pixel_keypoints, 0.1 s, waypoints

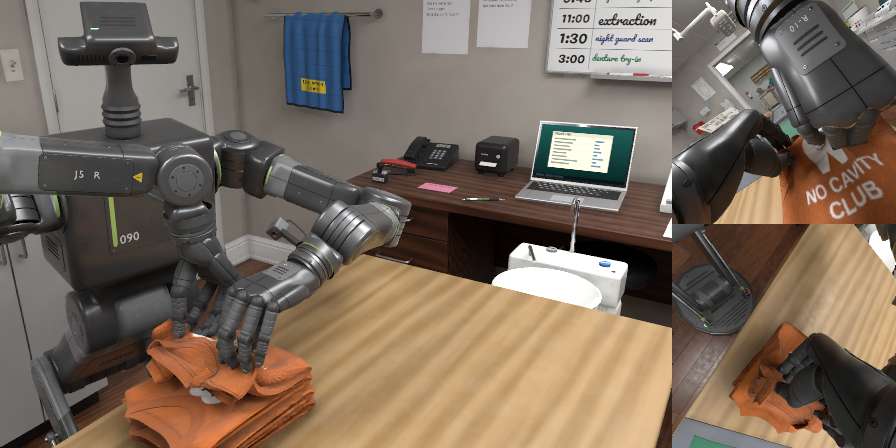R -203 146 837, -28 96 -9, 56 24 79, 2, tips 12 30 124, 21 48 125, 2 47 126, -12 47 122, -28 49 109. L -128 166 765, -35 94 -4, 56 24 79, 2, tips 16 -38 124, 23 -55 126, 5 -55 126, -13 -50 123, -28 -49 109. Base. Camera 543, -2 -94 -34

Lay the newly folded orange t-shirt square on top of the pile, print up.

R379537501348661503358663499t507537483i498481490m503490494r500501500l500501500 L431568503403702499393700504t503465482i496523489m499511494r501500499l500499500 B500500500
